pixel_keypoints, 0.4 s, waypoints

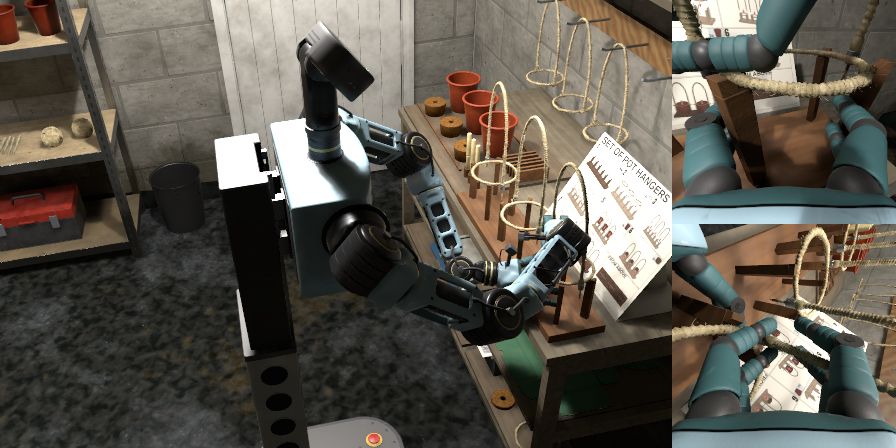R 515 32 1647, 16 0 99, 4 -100 0, 16, tips 18 -15 130, 19 18 131, -19 18 131, -19 -15 130. L 514 135 1639, 99 11 -10, -15 59 -79, 95, tips 18 59 132, 19 -52 134, -19 -59 131, -19 58 132. Base. Camera 1931, -7 -81 -59

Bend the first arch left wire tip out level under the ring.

R722524501714538501714507501t500487502i500500500m500500500r500487502 L665574500718604502712560499t500498501i500497499m500503501r500497501 B500500500
